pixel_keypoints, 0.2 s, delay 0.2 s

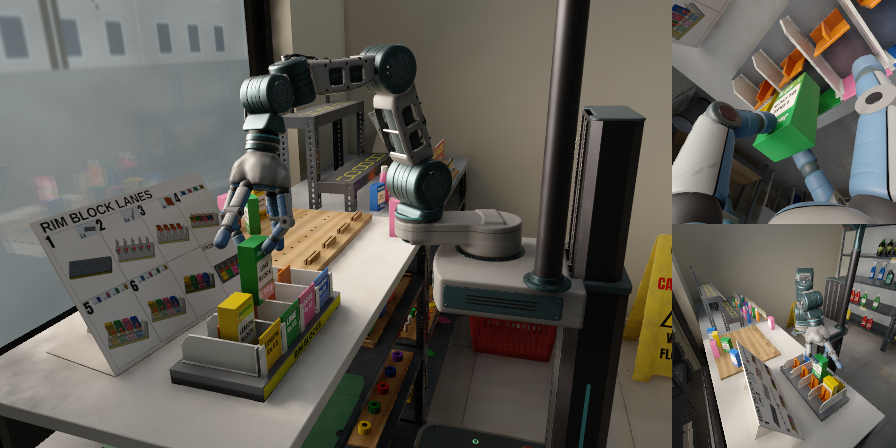R -142 34 922, -8 100 0, 94 8 -34, 28, tips 0 -23 156, 97 0 156, 0 24 157, -109 0 150. Base. Camera 1395, -4 -95 -31

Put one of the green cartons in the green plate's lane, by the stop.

R425454512411553509427555514t500515493i500500500m500474485r500500500 B500500500
